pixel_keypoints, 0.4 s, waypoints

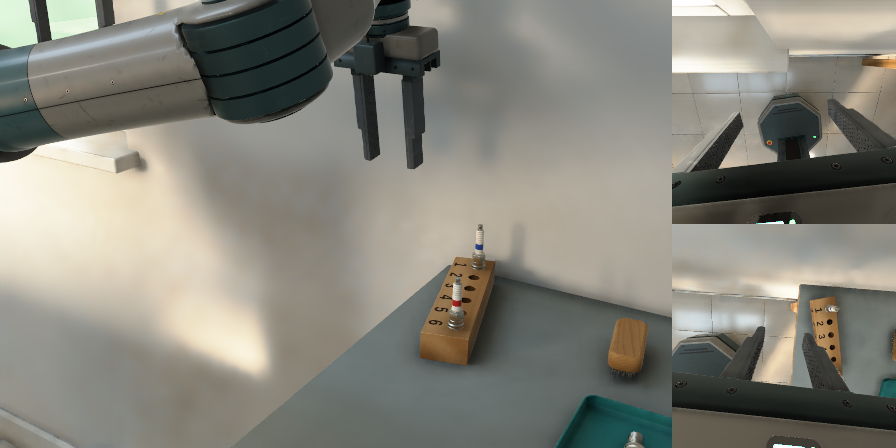R 75 -93 999, 11 87 48, 80 22 -57, 56. L -443 -308 1287, 1 93 37, 91 14 -40, 128. Camera 1328, -2 -93 -37

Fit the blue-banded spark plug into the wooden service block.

R630340490620453496660470496 L231129500276232500209226500
